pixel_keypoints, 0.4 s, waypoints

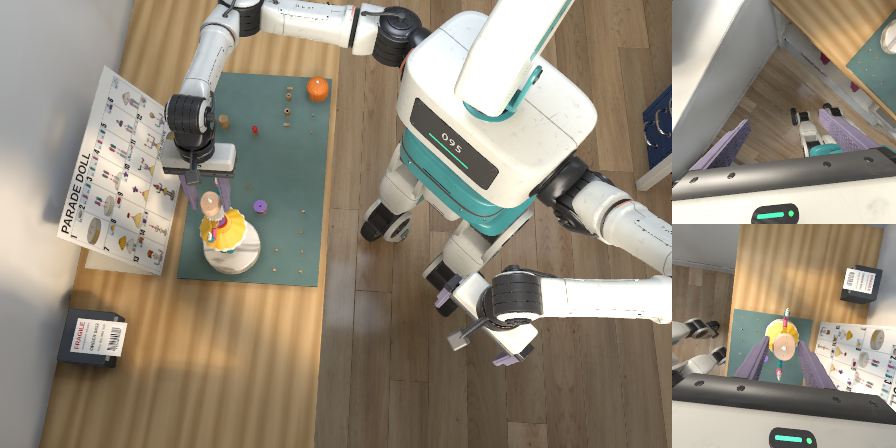R -255 -43 1199, -3 54 84, -100 -6 0, 54. L 237 185 1036, -2 33 94, -69 -69 23, 128. Base. Camera 1436, 2 -33 -94

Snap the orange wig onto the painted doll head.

R364408492398466492351461492 L651636500 B500500500
